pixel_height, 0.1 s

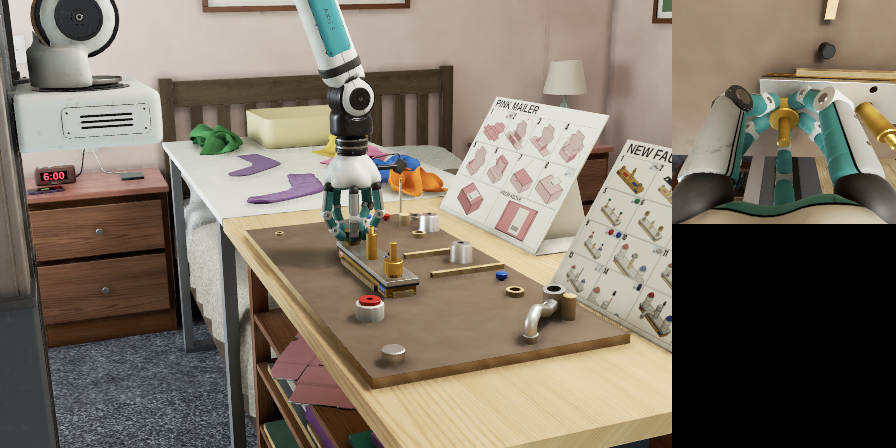R 23 389 1391, 0 100 0, -55 0 -83, 26, tips 0 -21 146, 20 -7 146, 13 18 146, -12 17 147, -20 -7 146. Base. Camera 457, -1 26 97, 100 2 0

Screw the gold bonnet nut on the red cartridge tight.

R351231069500535500485t500512495i486507492m492488493r509486492l515503492 B500500500
